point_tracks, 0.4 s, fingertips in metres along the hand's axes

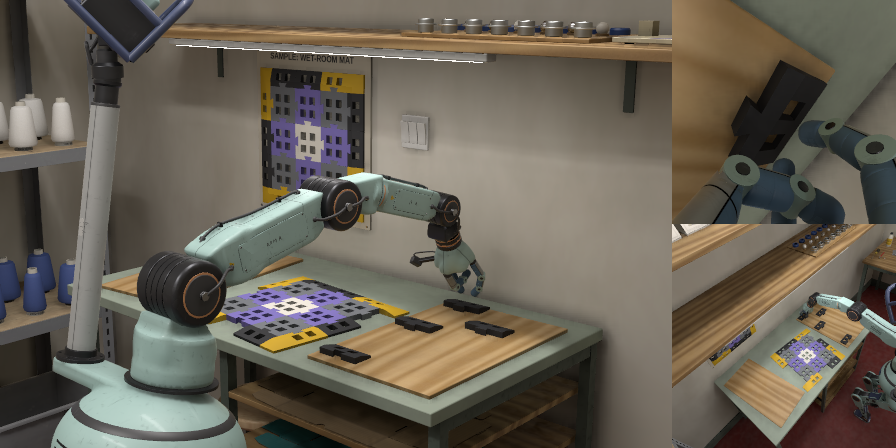R 305 162 2355, 30 79 54, 58 -60 55, 31, tips 0 29 103, 18 10 147, -18 10 147. Base. Camera 749, 0 -97 -23
0: (451.7, 252.3, 2.290)
1: (458.2, 298.2, 2.341)
2: (469.1, 284.5, 2.369)
3 thumb: (0.000, 0.029, 0.103)
4 index: (0.018, 0.010, 0.147)
5 middle: (-0.018, 0.010, 0.147)
base: (0.000, 0.000, 0.000)

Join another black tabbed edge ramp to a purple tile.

0: (451.6, 261.6, 2.296)
1: (458.2, 307.2, 2.346)
2: (469.4, 293.5, 2.374)
3 thumb: (0.000, 0.028, 0.102)
